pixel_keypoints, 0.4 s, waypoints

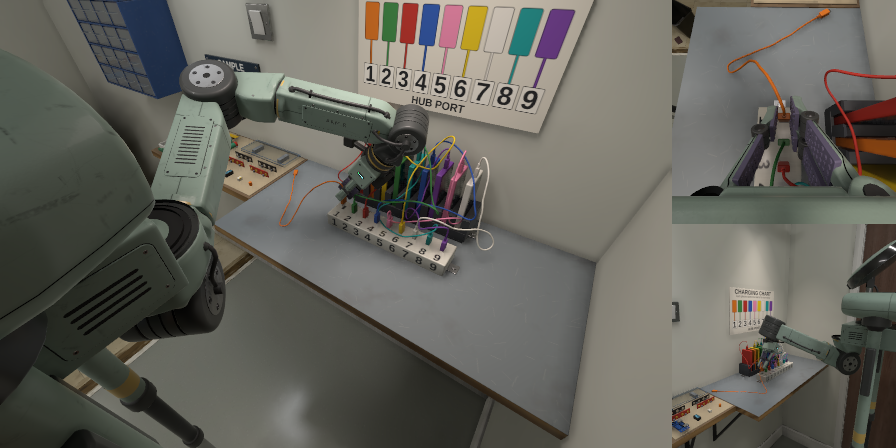R 22 -79 763, -45 37 81, 59 -55 59, 15. Base. Camera 534, -4 -75 -66

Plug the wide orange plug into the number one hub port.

R534419508505460511511452504 B500500500
